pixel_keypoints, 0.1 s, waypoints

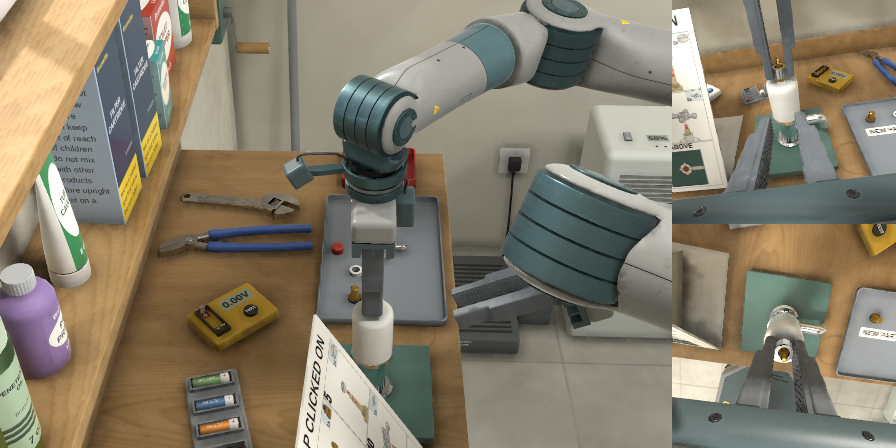R 44 89 1096, 1 78 63, 4 -63 78, 20. L 156 100 1097, -90 31 30, 4 -63 78, 26. Base. Camera 1775, -1 -78 -62

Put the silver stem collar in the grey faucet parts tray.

R546432477544562485544545472 L722578500 B500501500
